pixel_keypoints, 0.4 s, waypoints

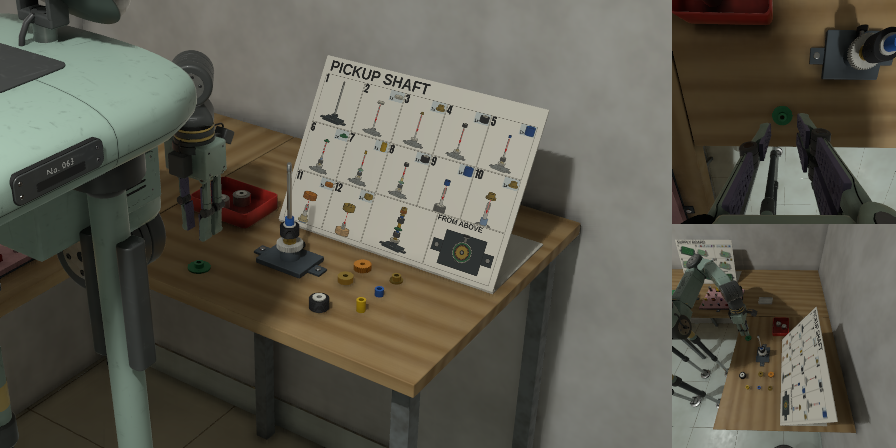R -219 -3 1796, -1 88 48, 83 27 -48, 33. Base. Camera 953, 1 -88 -48

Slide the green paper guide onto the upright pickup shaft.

R360444515351535515375549515 B500500500
